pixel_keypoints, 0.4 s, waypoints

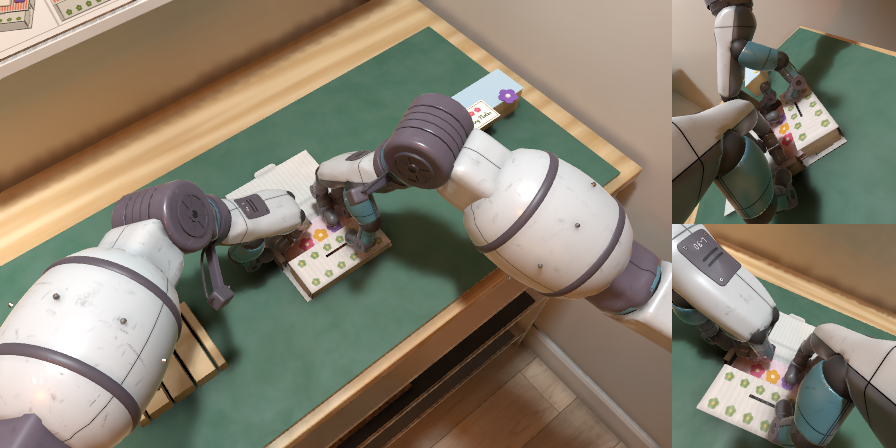R 11 12 877, -5 74 67, -58 -57 59, 14, tips 25 34 133, 26 82 135, 9 54 93. L -92 38 876, -3 41 91, -77 57 -28, 0, tips 26 -43 133, 28 -68 135, 9 -55 79. Base. Camera 1579, -2 -54 -84

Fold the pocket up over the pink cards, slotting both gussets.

R510413500511518502500501499t499502501i500499500m500500500 L431488507431546505444531507t505487494i501509496m500500500 B500500500
